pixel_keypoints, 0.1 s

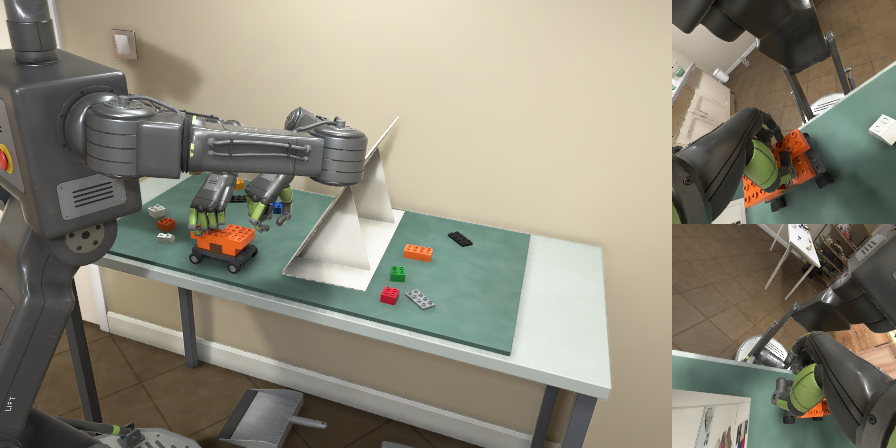R -132 11 1193, -4 89 45, -67 31 -67, 11, tips 18 29 106, 17 66 108, 7 44 74, -10 40 66, -22 39 59. L -286 21 1286, -5 89 46, 38 -41 83, 8, tips 18 -31 104, 18 -64 105, 7 -45 63, -10 -43 56, -22 -42 50. Base. Camera 693, 4 -89 -45

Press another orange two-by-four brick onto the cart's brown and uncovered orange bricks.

R435427501440504499431509502t500500500i501500500m500500500r500500500l500500500 L369443502374513500369519505t500492499i501509500m500500500r500500501l501500500 B500500500
